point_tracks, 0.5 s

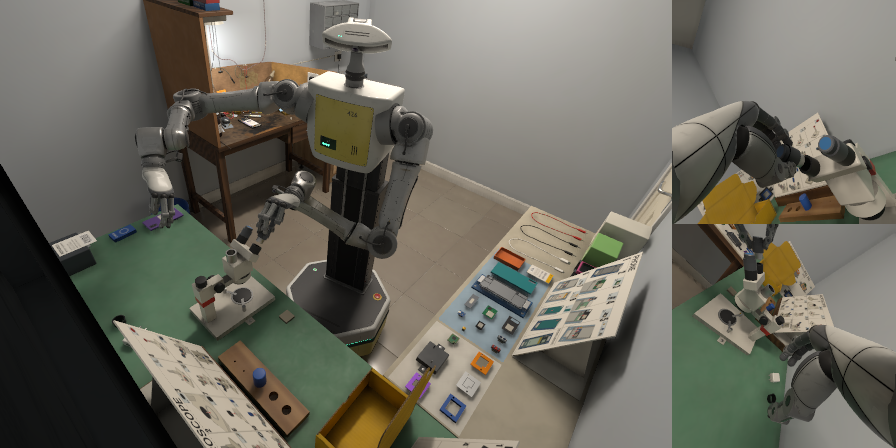R -535 -21 1102, -28 89 36, 61 46 -65, 70, tips 12 8 134, 26 94 136, 6 94 136, -11 43 71. L -208 23 1063, -33 92 -21, 13 27 95, 22, tips 15 -31 134, 26 -70 135, 7 -70 135, -11 -46 60. Base. Camera 956, 7 -78 -62
0: (164.0, 179.4, 1.058)
1: (155.7, 209.7, 1.131)
2: (164.5, 222.7, 1.073)
3: (0.012, 0.008, 0.134)
4: (0.026, 0.094, 0.136)
5: (0.006, 0.094, 0.136)
6: (-0.011, 0.043, 0.071)
10: (279.4, 194.0, 1.088)
11: (266.7, 232.4, 1.083)
12: (262.1, 228.8, 1.042)
13: (0.015, -0.031, 0.134)
14: (0.026, -0.070, 0.135)
15: (0.007, -0.070, 0.135)
16: (-0.011, -0.046, 0.060)
base: (0.000, 0.000, 0.000)

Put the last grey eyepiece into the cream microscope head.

0: (164.0, 179.4, 1.058)
1: (155.7, 209.7, 1.130)
2: (164.5, 222.7, 1.073)
3: (0.012, 0.007, 0.134)
10: (278.3, 197.0, 1.089)
11: (264.5, 234.7, 1.078)
12: (261.5, 232.6, 1.051)
13: (0.013, -0.054, 0.126)
14: (0.024, -0.059, 0.131)
15: (0.007, -0.061, 0.131)
